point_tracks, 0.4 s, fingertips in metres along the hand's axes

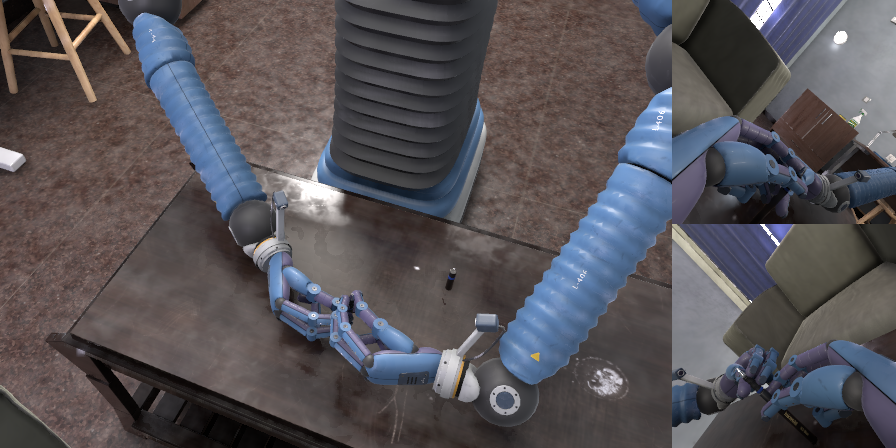R 16 132 839, 92 33 -22, -39 71 -58, 7, tips 15 31 144, 24 53 143, 6 53 142, -9 36 57. L 24 115 802, -52 -63 57, 85 -40 34, 6, tips 15 -30 145, 24 -51 142, 7 -52 142, -9 -35 58. Camera 807, 0 -64 -77
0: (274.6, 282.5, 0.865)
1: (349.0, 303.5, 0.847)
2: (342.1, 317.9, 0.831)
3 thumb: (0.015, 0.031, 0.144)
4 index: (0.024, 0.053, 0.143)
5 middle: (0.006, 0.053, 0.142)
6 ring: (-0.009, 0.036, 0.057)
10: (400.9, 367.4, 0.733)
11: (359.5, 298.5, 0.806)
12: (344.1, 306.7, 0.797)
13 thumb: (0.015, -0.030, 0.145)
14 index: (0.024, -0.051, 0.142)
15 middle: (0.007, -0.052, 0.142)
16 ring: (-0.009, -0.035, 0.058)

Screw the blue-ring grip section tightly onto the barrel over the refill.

0: (274.5, 282.3, 0.866)
1: (348.0, 305.1, 0.845)
2: (343.0, 315.7, 0.833)
3 thumb: (0.015, 0.042, 0.143)
4 index: (0.023, 0.046, 0.140)
5 middle: (0.005, 0.048, 0.140)
10: (393.7, 369.9, 0.730)
11: (357.3, 299.1, 0.805)
12: (345.0, 304.4, 0.799)
13 thumb: (0.015, -0.037, 0.144)
14 index: (0.023, -0.046, 0.140)
15 middle: (0.006, -0.048, 0.140)
